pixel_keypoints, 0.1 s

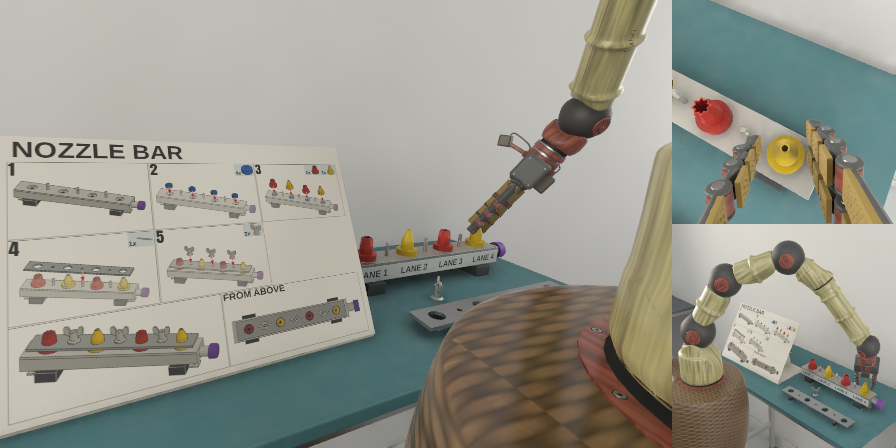R 321 -3 793, -51 71 49, 54 -18 82, 44. Base. Camera 289, 6 -97 -25

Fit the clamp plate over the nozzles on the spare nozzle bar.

R685408474643480468646472472 B500500500
